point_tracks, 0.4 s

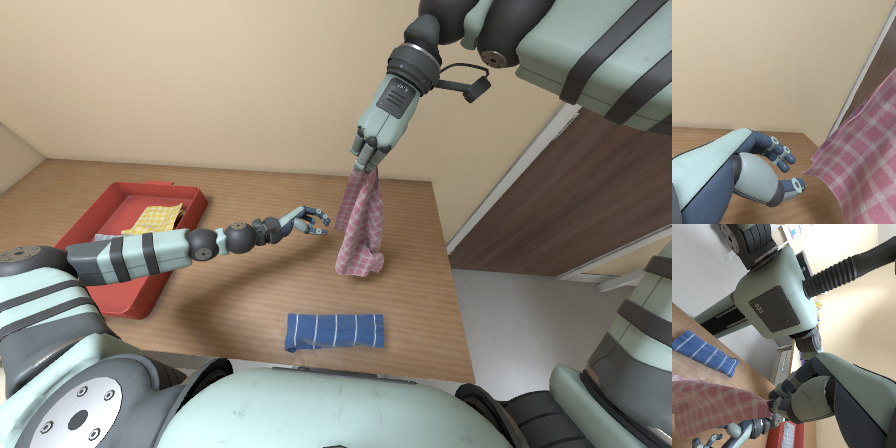R 47 -87 345, -27 46 85, -45 71 -53, 0, tips 8 31 105, 16 37 104, 4 42 105, -8 36 47. L -30 6 578, 92 34 21, -17 81 -56, 17, tips 13 -24 105, 20 -54 105, 5 -54 105, -8 -34 55. Base. Head 5 55. Camera 637, 0 -57 -82
0: (408.9, 92.0, 0.243)
1: (368.2, 162.5, 0.350)
2: (363.3, 170.1, 0.340)
3: (0.008, 0.031, 0.105)
4: (0.016, 0.037, 0.104)
5: (0.004, 0.042, 0.105)
6: (-0.008, 0.036, 0.047)
10: (278.2, 209.0, 0.553)
11: (321.8, 231.5, 0.568)
12: (324.7, 219.7, 0.589)
13: (0.013, -0.024, 0.105)
14: (0.020, -0.054, 0.105)
15: (0.005, -0.054, 0.105)
16: (-0.008, -0.034, 0.055)
base: (0.000, 0.000, 0.000)
head: (0.088, 0.961)

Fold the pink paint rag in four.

0: (409.0, 92.0, 0.243)
1: (368.2, 162.5, 0.350)
2: (363.3, 170.0, 0.339)
3: (0.015, 0.054, 0.095)
4: (0.016, 0.029, 0.100)
5: (0.004, 0.031, 0.099)
6: (-0.008, 0.036, 0.046)
10: (280.7, 213.0, 0.552)
11: (325.3, 233.4, 0.567)
12: (327.5, 221.6, 0.588)
13: (0.013, -0.024, 0.104)
14: (0.021, -0.054, 0.105)
